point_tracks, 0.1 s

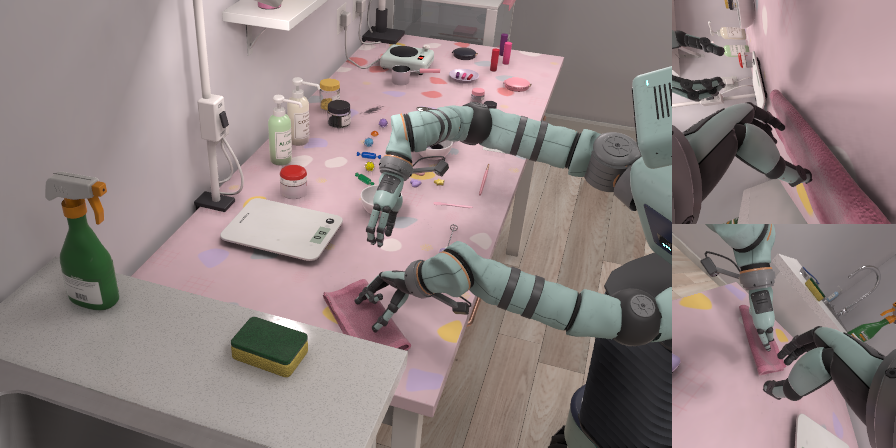R 89 22 1433, -9 90 42, -46 34 -82, 36, tips 13 15 104, 18 64 105, 3 64 105. L 58 158 1365, -65 73 20, 36 52 -77, 45, tips 13 0 105, 13 -78 106, 5 -37 63. Camera 917, 1 -83 -56
0: (389.9, 175.7, 1.382)
1: (388.3, 229.7, 1.456)
2: (376.2, 240.1, 1.410)
3: (0.013, 0.015, 0.104)
4: (0.018, 0.064, 0.105)
5: (0.003, 0.064, 0.105)
10: (412.0, 262.7, 1.341)
11: (374.5, 322.4, 1.339)
12: (360.3, 300.2, 1.390)
13: (0.013, 0.000, 0.105)
14: (0.013, -0.078, 0.106)
15: (0.005, -0.037, 0.063)

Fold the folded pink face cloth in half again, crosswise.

0: (390.0, 175.7, 1.382)
1: (388.3, 229.7, 1.456)
2: (376.2, 240.1, 1.410)
10: (411.5, 268.2, 1.349)
11: (374.0, 327.6, 1.346)
12: (359.8, 305.3, 1.397)
13: (0.013, 0.000, 0.104)
14: (0.013, -0.079, 0.105)
15: (0.005, -0.037, 0.062)
